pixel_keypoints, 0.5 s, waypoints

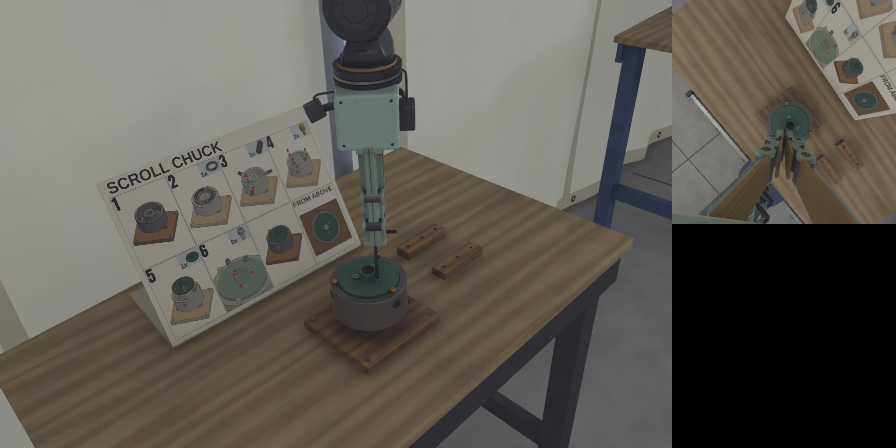R 59 9 932, 8 83 55, 9 -56 83, 4. Camera 1597, -8 -83 -56

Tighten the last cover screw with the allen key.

R533398496537508498537497494
